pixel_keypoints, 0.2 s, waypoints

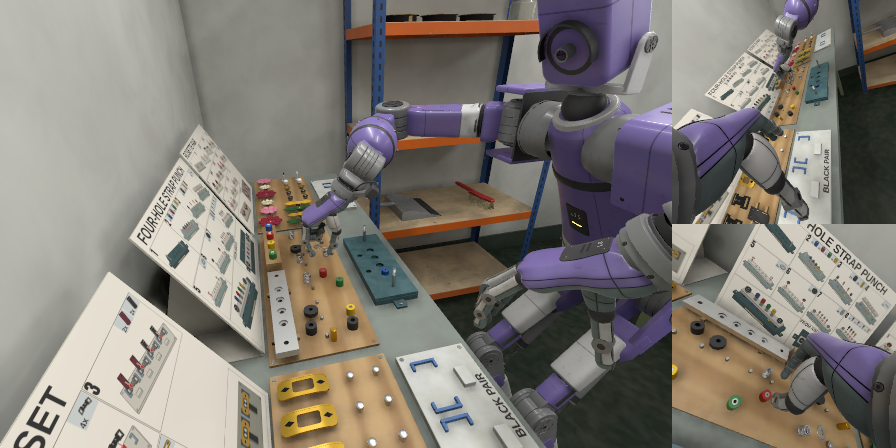R -34 61 789, 3 89 45, -99 10 -11, 13, tips 16 27 124, 15 67 125, 6 43 74, -10 40 66. L 235 123 391, 2 89 45, 75 28 -60, 96, tips 15 12 123, 21 -106 124, 4 -106 125, -13 -107 122. Base. Camera 478, -3 -89 -45

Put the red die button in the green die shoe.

R481469502493539503476541502t500500500i500500500m500500500r500500500 L734522500 B500500500
